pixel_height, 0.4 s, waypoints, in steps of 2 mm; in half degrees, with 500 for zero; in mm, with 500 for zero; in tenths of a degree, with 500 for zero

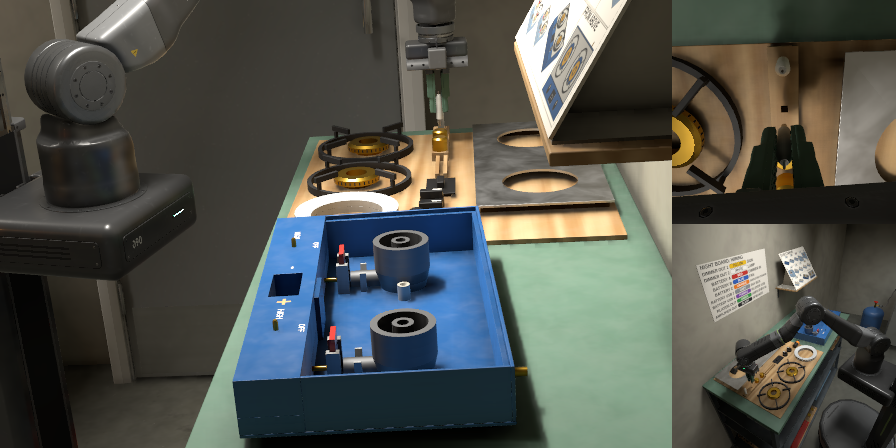R 148 512 2020, 0 100 0, 100 0 -4, 11. Base. Camera 1416, -3 34 94, 100 8 0

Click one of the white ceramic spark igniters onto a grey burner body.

R432097477500500500489 B500500500
